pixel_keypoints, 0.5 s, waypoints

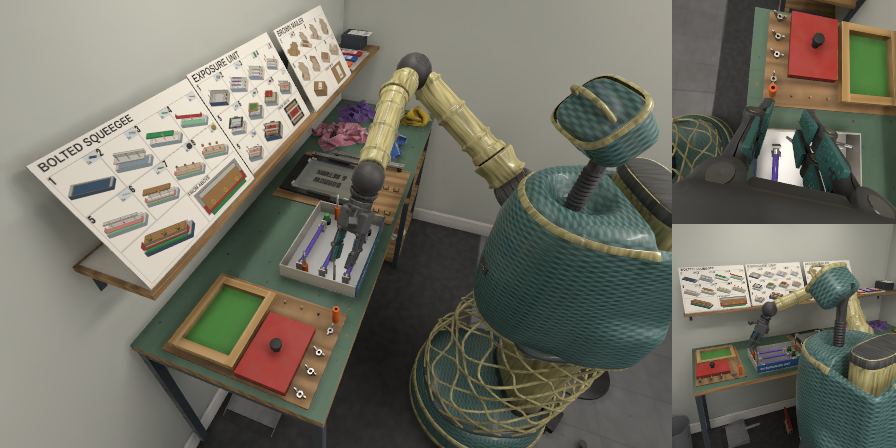R 21 92 1004, -27 91 31, -85 -38 37, 36. Camera 937, 2 -74 -68

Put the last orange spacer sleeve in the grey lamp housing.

R513540473507606469491592472
